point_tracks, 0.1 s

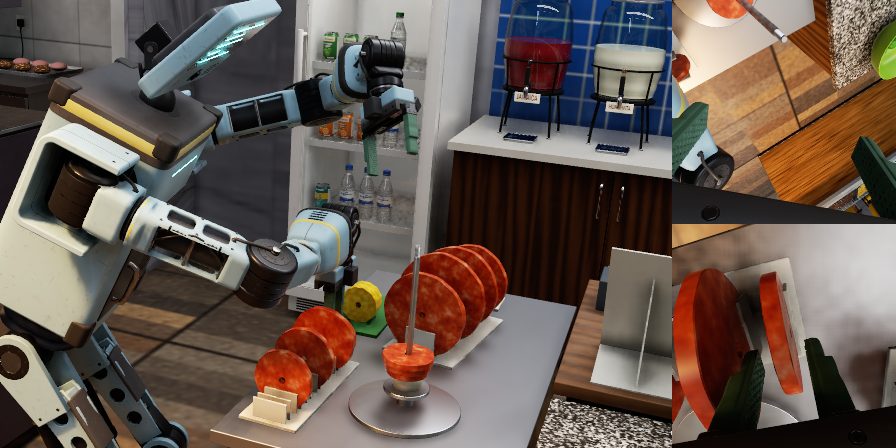R -5 192 1892, -5 95 30, 40 -26 88, 32. L 103 -120 1653, 7 96 -29, 55 -28 -79, 110. Base. Camera 869, 5 -95 -30
0: (335.1, 260.4, 1.856)
1: (327.4, 318.1, 1.869)
2: (337.4, 309.6, 1.915)
10: (385.2, 98.5, 1.687)
11: (412.6, 145.9, 1.602)
12: (370.3, 169.3, 1.704)
base: (0.000, 0.000, 0.000)

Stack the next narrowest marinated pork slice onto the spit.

0: (335.0, 263.2, 1.858)
1: (327.4, 320.8, 1.871)
2: (337.3, 312.2, 1.917)
10: (385.1, 98.5, 1.687)
11: (412.6, 145.8, 1.602)
12: (370.2, 169.3, 1.704)
